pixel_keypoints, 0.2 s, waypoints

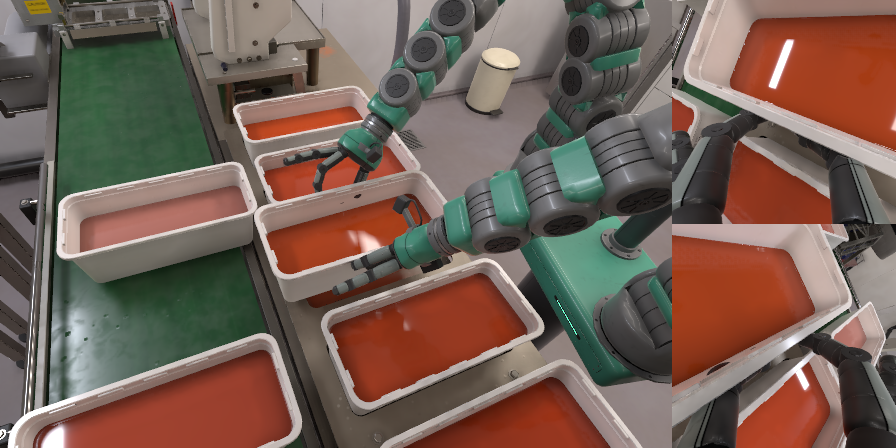R -17 -54 773, -59 80 14, -76 -48 -44, 57, tips 0 -12 145, 12 20 145, -12 104 128. L 57 74 680, -66 36 66, 64 -20 74, 58, tips 0 14 146, 12 -19 147, -12 -103 128. Camera 1558, 7 -64 -77

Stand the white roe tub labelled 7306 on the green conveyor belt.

R508393473486483475456453474t500501501i500501502m500500500 L560533478519559477494577481t500496499i500499499m500500500
